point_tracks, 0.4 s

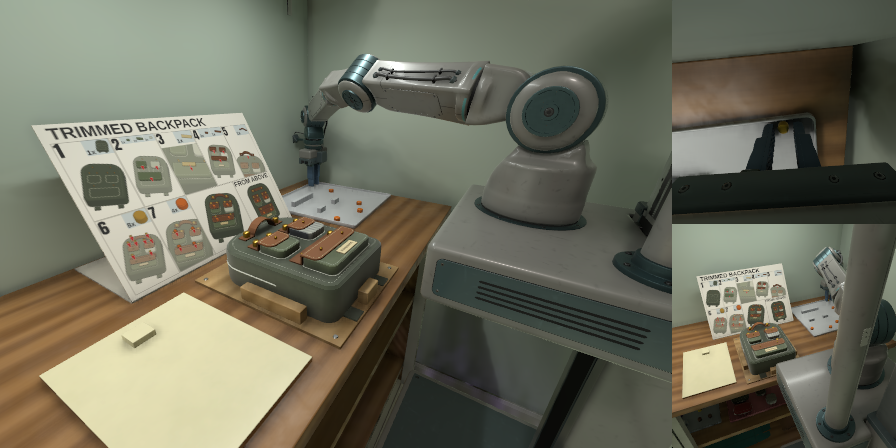R -81 -152 1098, -3 92 40, 50 -34 80, 21. Base. Camera 324, 3 -92 -40
0: (312.6, 147.3, 1.049)
1: (309.5, 182.3, 1.081)
2: (315.8, 179.7, 1.114)
base: (0.000, 0.000, 0.000)

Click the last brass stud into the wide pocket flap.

0: (312.2, 147.4, 1.050)
1: (309.1, 182.3, 1.082)
2: (315.4, 179.8, 1.115)
